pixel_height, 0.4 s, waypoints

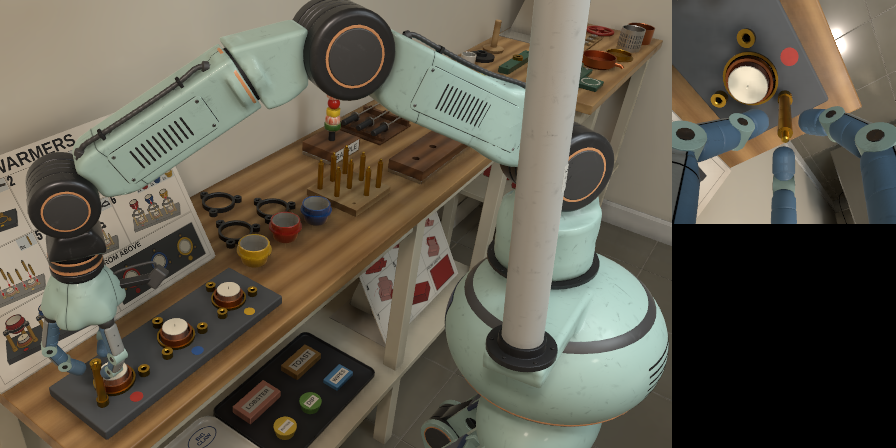R -275 639 612, 0 100 0, -11 0 -99, 26, tips 0 -22 146, 18 11 147, -18 10 147. Base. Camera 737, 3 55 83, 100 -6 0

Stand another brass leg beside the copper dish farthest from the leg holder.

R127306138500500499501t500500500i500500499m500500499 B500500500
